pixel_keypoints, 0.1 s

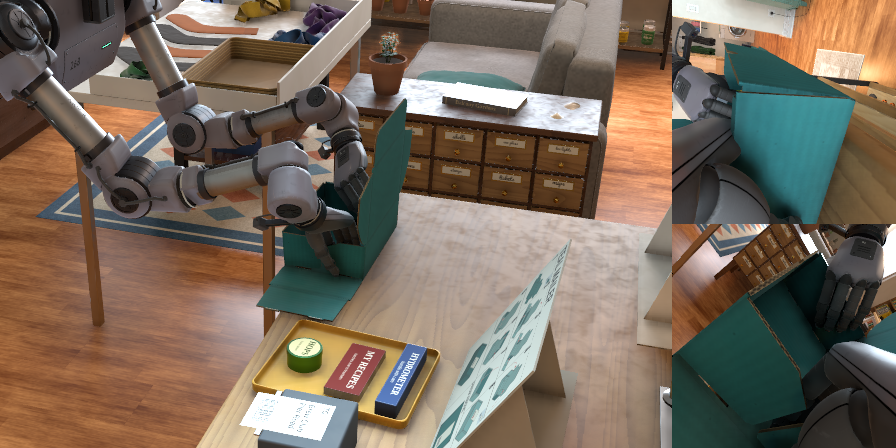R 1 78 1861, 32 88 35, 30 -44 85, 2, tips 14 33 124, 21 49 123, 5 52 124, -11 52 121, -29 51 109. L 72 -30 2046, 62 78 9, 40 -41 82, 6, tips 16 -39 123, 22 -61 124, 5 -60 125, -12 -59 121, -31 -59 109. Base. Camera 1781, 2 -89 -46

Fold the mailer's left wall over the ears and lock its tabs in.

R477486503495576501499566504t500499499i501509502m500503500r500502500l499503500 L496416504534480501532485504t499495498i500503500m500504498r500501500l500501500 B500500500
